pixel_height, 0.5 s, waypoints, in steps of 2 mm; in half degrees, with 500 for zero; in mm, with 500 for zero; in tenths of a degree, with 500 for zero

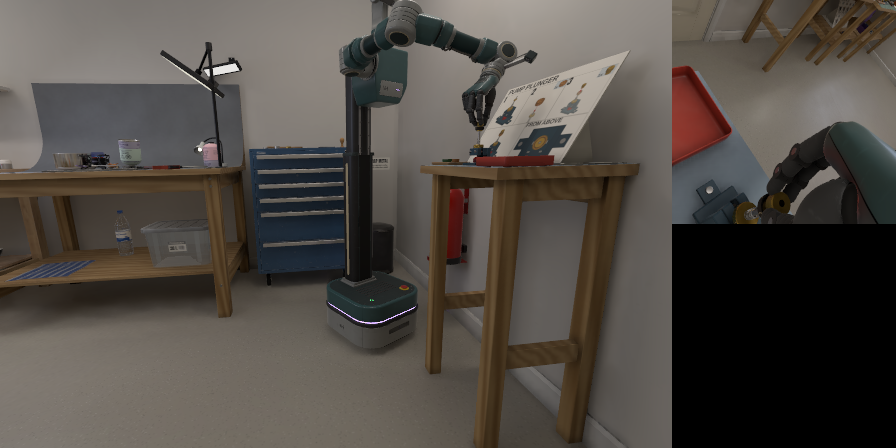R 442 -107 980, 1 100 1, -84 1 -55, 11, tips 17 34 124, 23 58 125, 6 60 125, -11 43 56, -22 42 51. Base. Camera 884, 0 20 98, 100 2 0

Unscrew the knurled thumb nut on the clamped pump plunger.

R479120496498373499489t496518494i499494498m500491496r500500500l500500500 B500500500
